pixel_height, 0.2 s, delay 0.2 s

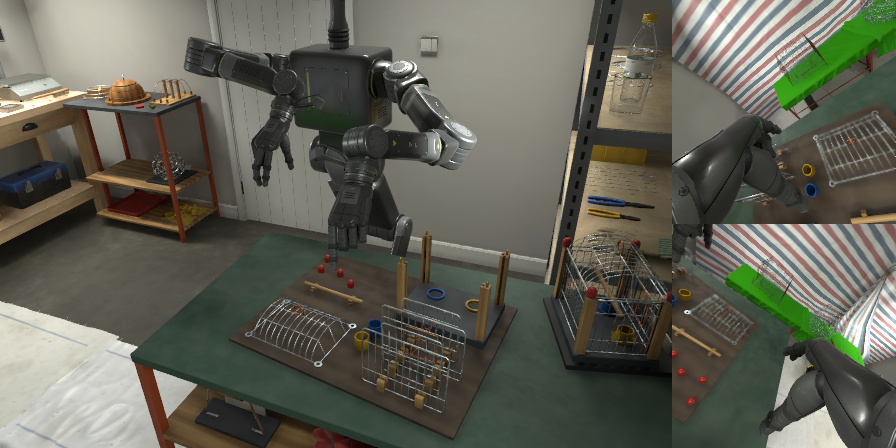R -173 484 1201, 0 100 0, -54 0 -84, 96, tips 15 -12 123, 24 105 124, 6 106 125, -10 40 66, -21 39 60. L -6 529 880, 1 100 0, 36 0 93, 72, tips 15 12 123, 15 -106 124, 6 -43 75, -10 -41 66, -21 -39 60. Base. Camera 757, -2 47 88, 100 4 0

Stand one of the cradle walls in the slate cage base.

R277172273500500500500t500500500i500500500m500500500r500499500l500500500 L344250227500500500499t500500500i500500500m500500500r500500500l500500500 B486564490
